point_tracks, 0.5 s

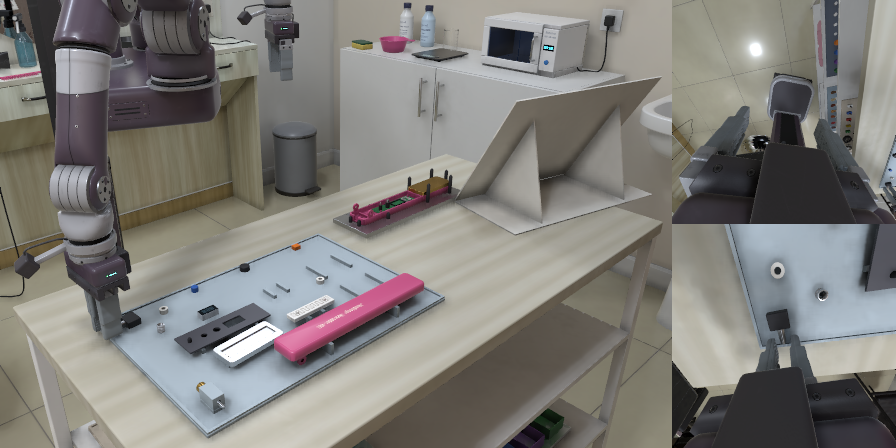R -345 152 954, 0 90 44, 71 30 -63, 20. L -136 -377 1559, 0 90 43, 34 41 -85, 94. Base. Camera 572, 0 -90 -43
0: (92.5, 254.0, 0.902)
1: (99.6, 318.6, 0.967)
2: (112.6, 329.4, 0.941)
10: (277.7, 19.3, 1.507)
11: (286.0, 74.8, 1.511)
12: (273.7, 65.4, 1.607)
base: (0.000, 0.000, 0.000)

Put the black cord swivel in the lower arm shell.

0: (92.1, 254.2, 0.901)
1: (102.4, 321.5, 0.960)
2: (108.9, 326.9, 0.947)
10: (277.8, 19.3, 1.507)
11: (286.0, 74.9, 1.511)
12: (273.8, 65.4, 1.607)
